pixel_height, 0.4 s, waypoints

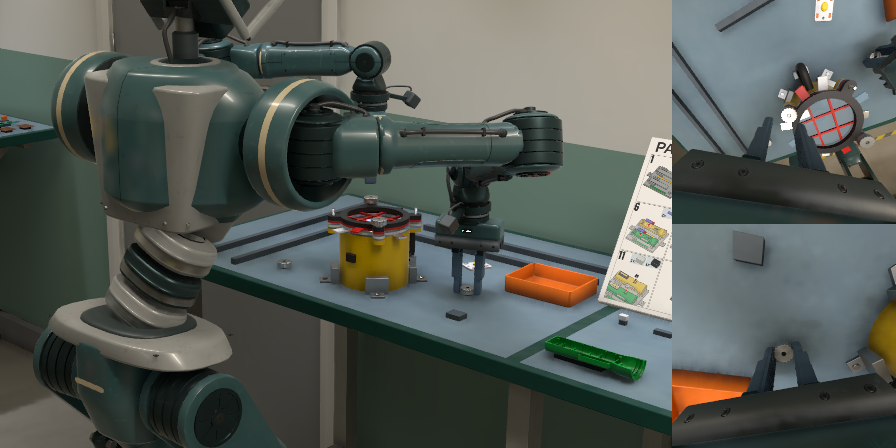R 232 643 1831, 1 100 0, -95 0 32, 24. L 62 482 1980, -1 100 1, 19 1 -98, 31. Base. Camera 659, 0 28 96, 100 -1 0

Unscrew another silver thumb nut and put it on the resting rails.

R467286013500500500491 L371174176500520500500 B500500500
